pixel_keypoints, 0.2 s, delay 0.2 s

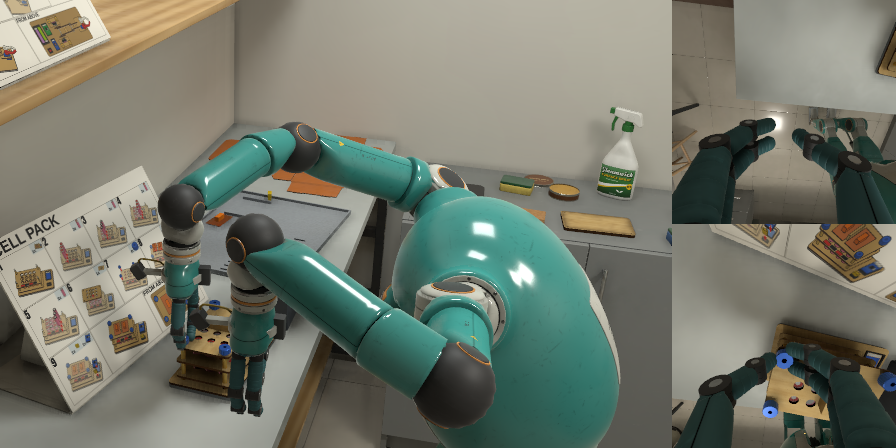R -256 187 1393, -7 91 40, 0 -40 91, 9, tips 0 -16 145, 12 10 146, -12 11 146. L -114 235 1133, -6 91 42, 14 -40 90, 17, tips 0 18 145, 12 -17 146, -12 -17 147. Base. Camera 858, 6 -91 -41

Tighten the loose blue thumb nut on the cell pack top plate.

R346570500344670503350661497t500510495i500493497m500490496 L417643500420742502413769498t500500500i500500500m500501500
